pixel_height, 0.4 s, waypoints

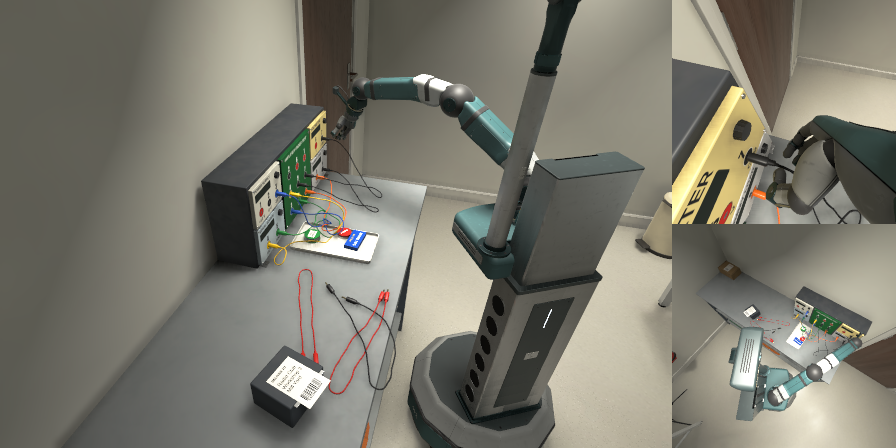R -7 668 1505, -63 73 -26, 34 56 76, 10, tips 17 29 106, 17 65 108, 7 43 74. Base. Camera 857, 0 58 81, 100 0 0

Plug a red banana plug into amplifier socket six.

R342135222501497500502t500500500i500501499m500500500 B500500500
